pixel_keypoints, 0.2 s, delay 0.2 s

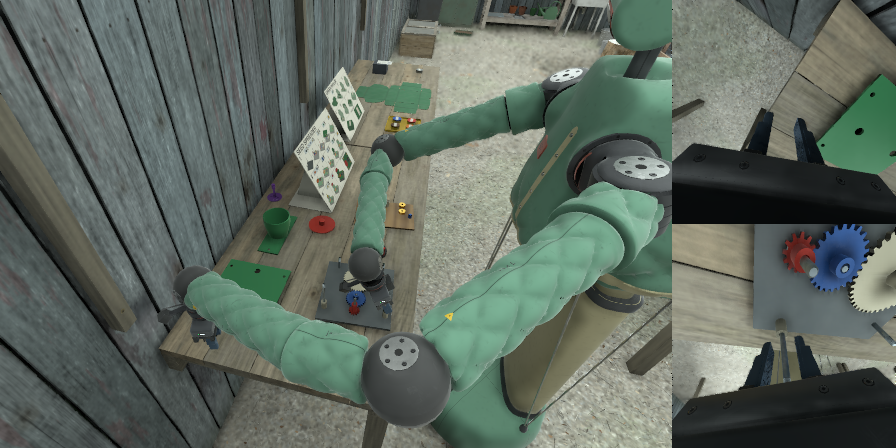R 147 238 1059, 35 64 68, -24 -64 73, 30. L -308 290 911, -2 75 66, -9 -66 75, 30. Base. Camera 944, 2 -75 -66

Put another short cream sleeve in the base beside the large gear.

R541548462554594464548575466 L368626500 B500500500
